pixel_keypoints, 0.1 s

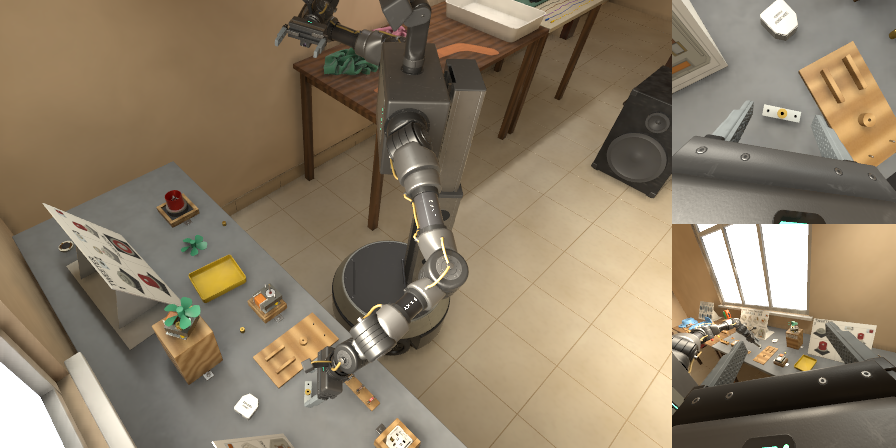R -115 -523 1361, -29 75 -60, -95 -31 7, 110. L -66 420 1194, -52 58 62, -1 -73 68, 82. Base. Camera 1216, 1 -68 -73

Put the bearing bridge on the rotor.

R473206500 L497715505 B500500500
